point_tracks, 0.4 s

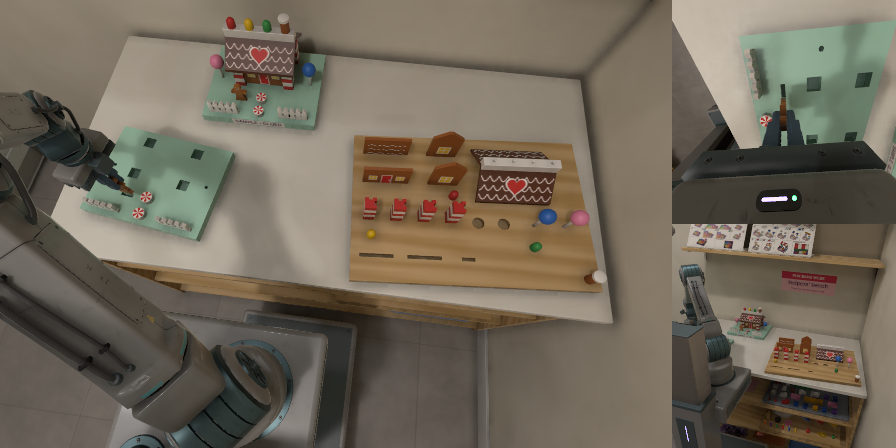R -489 -93 774, 1 34 94, 26 -91 33, 7. Base. Camera 797, 0 -34 -94
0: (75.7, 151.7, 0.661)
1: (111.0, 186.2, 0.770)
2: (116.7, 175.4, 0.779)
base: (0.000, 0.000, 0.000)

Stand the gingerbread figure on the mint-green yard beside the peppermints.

0: (73.9, 155.1, 0.678)
1: (109.2, 186.7, 0.788)
2: (113.4, 178.9, 0.794)
